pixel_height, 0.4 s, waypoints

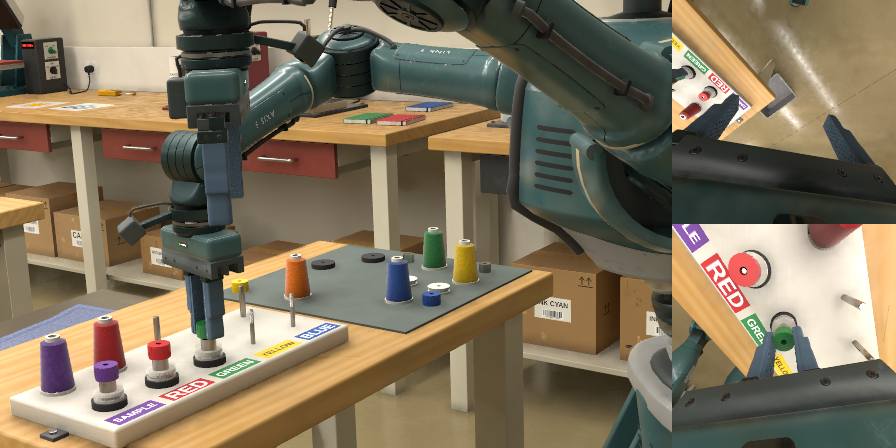R -177 412 1295, 0 100 0, -63 0 77, 23. L -112 199 1014, 0 100 0, 0 0 -100, 110. Base. Camera 479, -1 22 98, 100 5 0

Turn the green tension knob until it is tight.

R206325067500610500477 L226197280 B500500500
